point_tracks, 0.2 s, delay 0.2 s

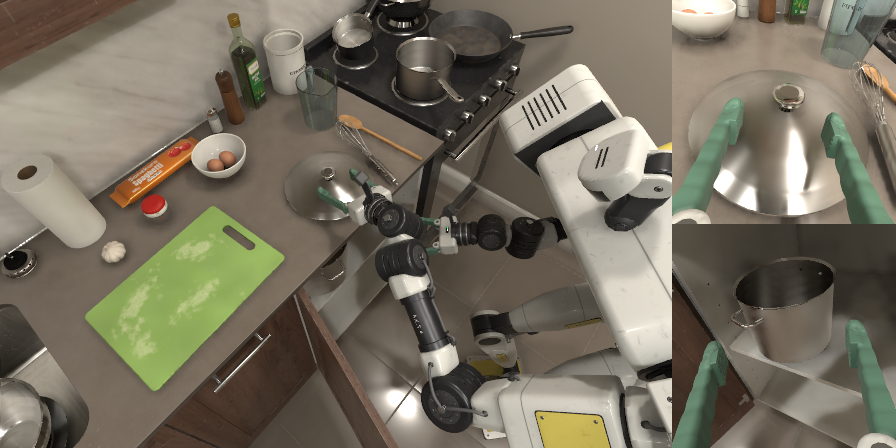R 181 41 1192, -91 8 41, 18 -81 55, 124. L 7 -100 1064, -52 -41 75, 82 -49 30, 84. Camera 1622, -5 -57 -82
0: (440.6, 234.6, 1.143)
1: (395.7, 258.9, 1.153)
2: (400.5, 217.1, 1.232)
10: (364.7, 201.2, 0.975)
11: (354.2, 174.4, 1.080)
12: (321.0, 193.3, 1.049)

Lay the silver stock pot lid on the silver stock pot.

0: (440.5, 234.5, 1.144)
1: (395.6, 258.9, 1.153)
2: (400.4, 217.0, 1.232)
10: (354.8, 191.3, 1.003)
11: (345.9, 166.1, 1.108)
12: (313.2, 184.2, 1.078)
